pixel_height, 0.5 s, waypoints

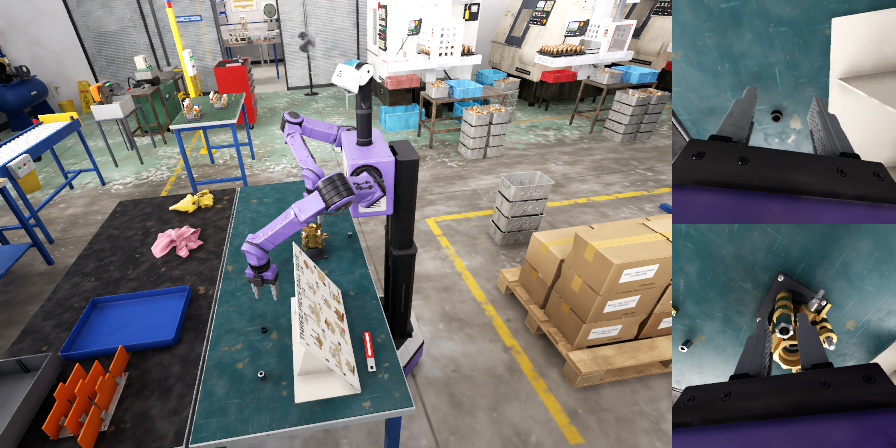R -128 823 1286, 0 100 0, 74 0 -68, 29. L -294 881 900, 1 100 0, 98 -1 -19, 57. Base. Camera 982, -3 55 83, 100 6 0

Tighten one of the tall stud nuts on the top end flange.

R317217160500407500500 L266293101 B500500500
